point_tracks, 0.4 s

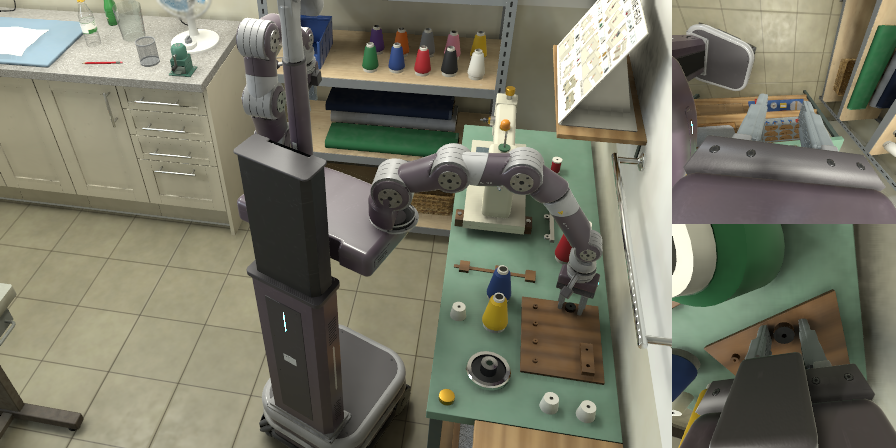R 629 219 1802, 5 74 67, 89 27 -37, 40. L -81 -371 2041, 9 64 76, 36 -73 58, 44. Base. Camera 1418, -4 -74 -67
0: (578.8, 273.8, 1.722)
1: (558.6, 301.2, 1.813)
2: (581.6, 308.4, 1.791)
10: (303.2, 68.2, 1.950)
11: (312.2, 94.1, 2.059)
12: (304.1, 107.3, 2.022)
base: (0.000, 0.000, 0.000)

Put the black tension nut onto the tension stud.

0: (578.6, 273.9, 1.722)
1: (565.9, 303.6, 1.806)
2: (573.7, 306.1, 1.798)
10: (303.2, 68.2, 1.950)
11: (312.2, 94.1, 2.059)
12: (304.2, 107.3, 2.022)
